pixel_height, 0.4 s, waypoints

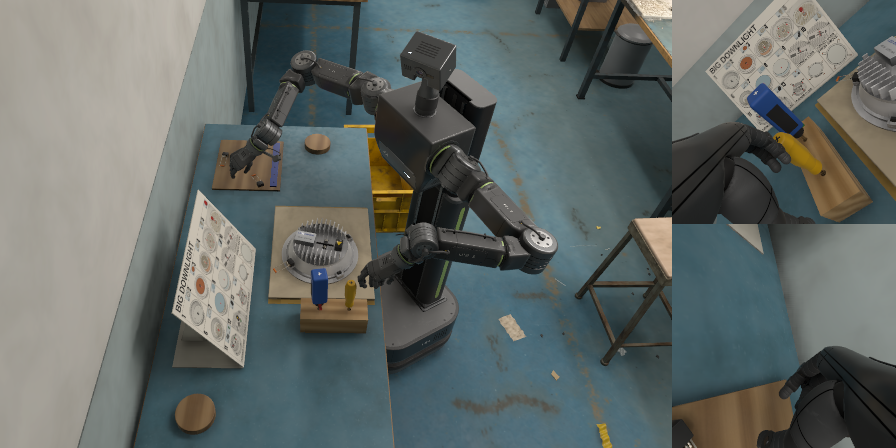R -268 1364 1477, -20 94 26, -80 0 -60, 21, tips 13 16 104, 13 63 105, 5 36 62, -9 34 55, -18 33 50. L 170 1220 917, 0 100 0, 99 0 11, 53, tips 13 -7 104, 20 -72 105, 5 -72 105, -9 -34 55, -18 -32 50. Base. Camera 1410, 4 74 68, 100 -5 0

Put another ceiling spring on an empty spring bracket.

R225150042512559505501t500500500i500500500m500500500r500500500l500500500 L376281190500500500501t500501500i500500500m500500500r500500499l501500499 B500500500
